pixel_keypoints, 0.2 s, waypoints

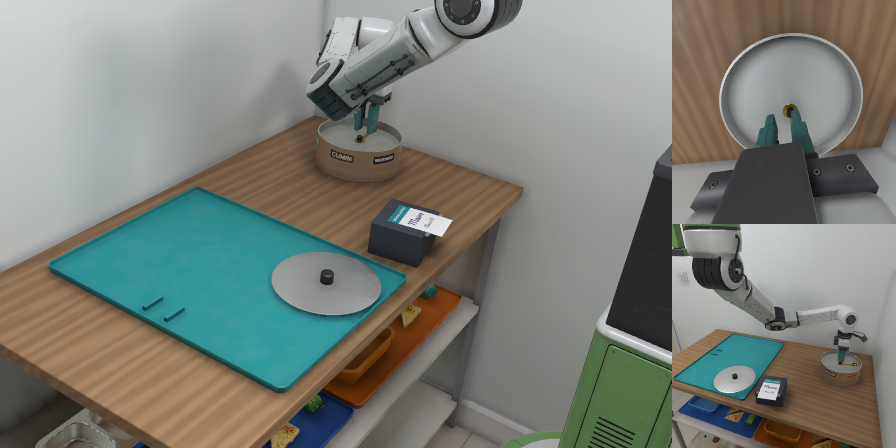R 70 -235 1984, -10 86 50, -88 -32 36, 22. Base. Camera 893, 10 -86 -50

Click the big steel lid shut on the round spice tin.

R532292473538369472514358477 B500500500
